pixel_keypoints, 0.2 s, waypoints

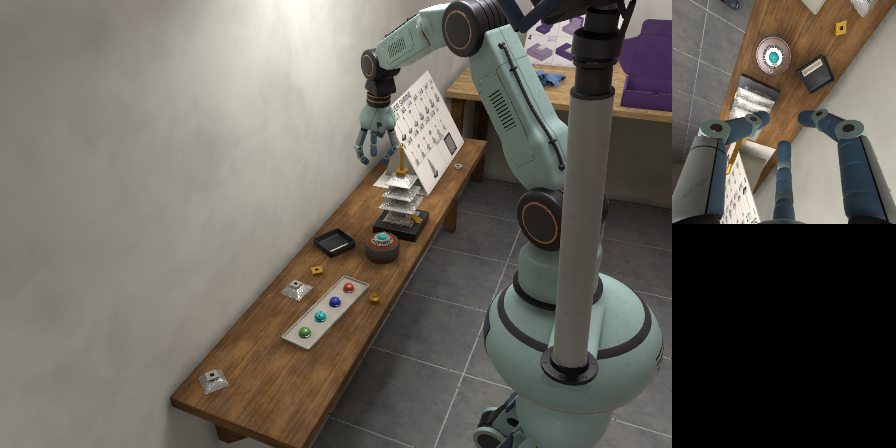R 101 -176 1535, -2 82 58, -88 -29 37, 38, tips 0 -27 147, 24 13 147, -23 14 146. Base. Camera 961, -5 -84 -54

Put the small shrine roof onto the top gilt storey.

R526357491536424490513415493t500500500i500500500m500500500 B500501500
